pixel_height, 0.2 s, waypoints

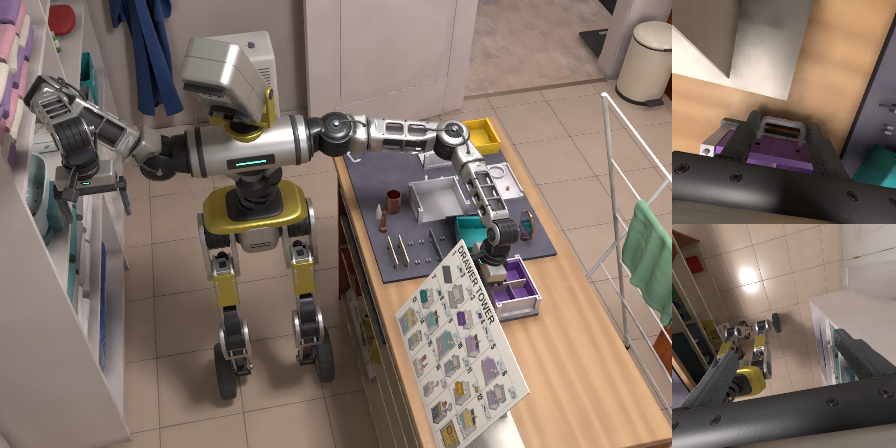R -506 1090 1063, 0 100 0, -98 0 -20, 110. L 353 1487 1169, -17 98 -3, -23 -1 97, 53. Base. Camera 1547, -1 73 69, 100 1 0

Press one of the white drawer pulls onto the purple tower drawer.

R098212457 L476287059500500500490
